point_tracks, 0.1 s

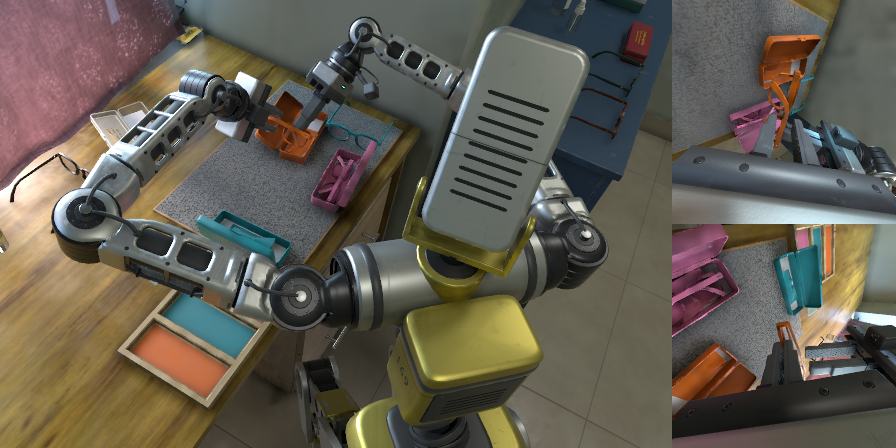R -68 -197 1160, -60 78 20, -29 2 -96, 3. L -123 -202 1135, 43 6 90, 43 -89 -15, 22. Base. Camera 961, 10 -62 -78
0: (337.1, 73.1, 1.136)
1: (302.7, 124.1, 1.171)
2: (298.6, 122.4, 1.149)
10: (234.7, 103.7, 1.027)
11: (275.8, 108.4, 1.131)
12: (266.8, 128.4, 1.138)
base: (0.000, 0.000, 0.000)

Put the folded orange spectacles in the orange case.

0: (337.3, 73.1, 1.136)
1: (302.6, 124.0, 1.170)
2: (299.0, 122.5, 1.151)
10: (234.2, 102.9, 1.027)
11: (275.6, 108.1, 1.132)
12: (266.5, 128.0, 1.138)
